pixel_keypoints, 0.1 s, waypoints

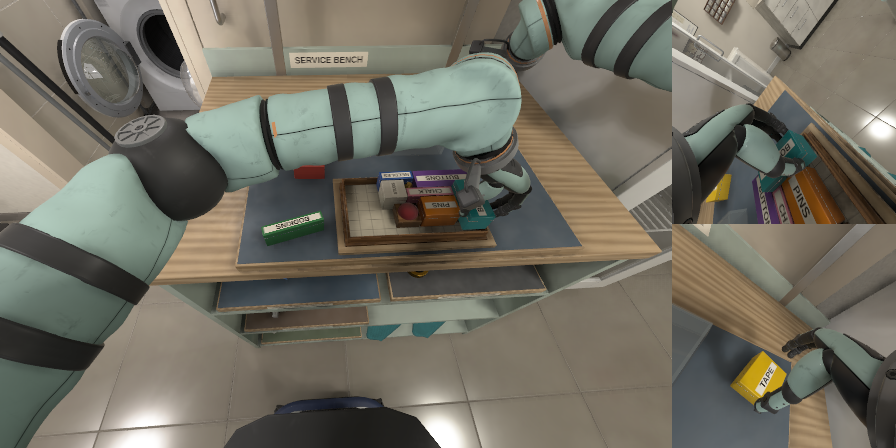R 313 -269 562, -1 55 83, 31 -79 53, 73, tips 12 -4 104, 18 82 105, 4 82 106. L 223 -21 403, -3 50 87, -100 3 -5, 34, tips 13 -15 104, 18 -62 105, 3 -62 105. Base. Head -3 39. Camera 403, 2 -55 -84

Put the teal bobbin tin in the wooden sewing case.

R676216501643330502644295501t500500500i500500500m500500500 L692399517629482513654481511t501484497i499510498m500506498 B500500500
